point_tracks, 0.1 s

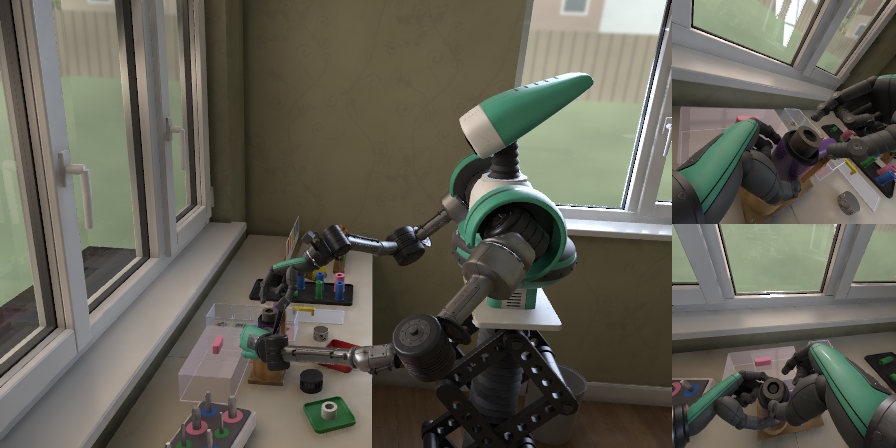R -157 196 1313, -33 93 -17, -85 -21 49, 28, tips 15 17 124, 15 76 125, 6 44 74, -10 41 66, -21 39 59. L -171 279 1322, 25 18 95, 95 13 -28, 35, tips 15 -13 124, 15 -80 125, 6 -45 63, -10 -42 57, -22 -42 51. Base. Camera 1563, 4 -95 -32
0: (288.8, 256.1, 1.334)
1: (279.9, 303.6, 1.302)
2: (264.9, 298.3, 1.325)
3: (0.015, 0.017, 0.124)
4: (0.015, 0.076, 0.125)
5: (0.006, 0.044, 0.074)
6: (-0.010, 0.041, 0.066)
7: (-0.021, 0.039, 0.059)
10: (247.8, 334.2, 1.208)
11: (277.3, 335.3, 1.315)
12: (257.4, 331.1, 1.330)
13: (0.015, -0.013, 0.124)
14: (0.015, -0.080, 0.125)
15: (0.006, -0.045, 0.063)
16: (-0.010, -0.042, 0.057)
17: (-0.022, -0.042, 0.051)
base: (0.000, 0.000, 0.000)

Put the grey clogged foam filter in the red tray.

0: (286.5, 262.7, 1.332)
1: (277.1, 310.4, 1.300)
2: (262.9, 305.2, 1.322)
3: (0.015, 0.021, 0.124)
4: (0.015, 0.072, 0.125)
6: (-0.010, 0.040, 0.066)
7: (-0.021, 0.040, 0.059)
10: (248.1, 334.0, 1.209)
11: (274.9, 334.6, 1.318)
12: (260.5, 331.5, 1.329)
13: (0.016, -0.024, 0.123)
14: (0.016, -0.068, 0.124)
